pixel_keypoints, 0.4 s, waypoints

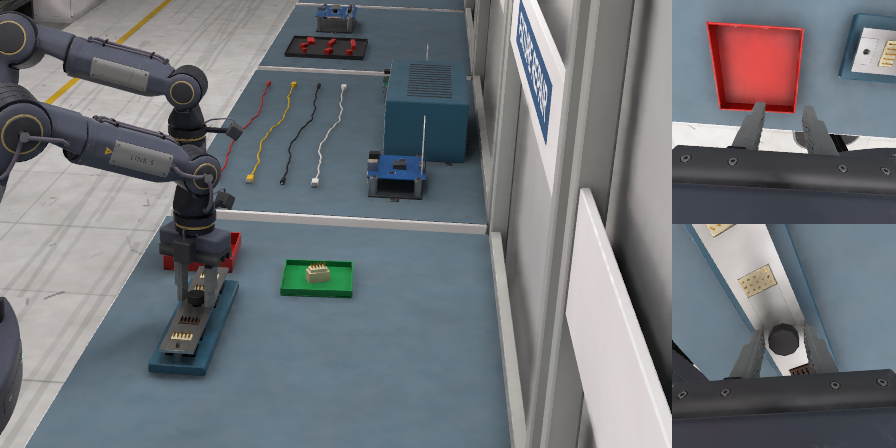R -233 120 1869, -3 93 38, 91 18 -37, 41. L -272 -37 2080, -3 93 38, -8 37 -92, 40. Camera 886, 3 -93 -38

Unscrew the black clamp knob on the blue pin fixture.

R359506500355603497365607504 L352377500
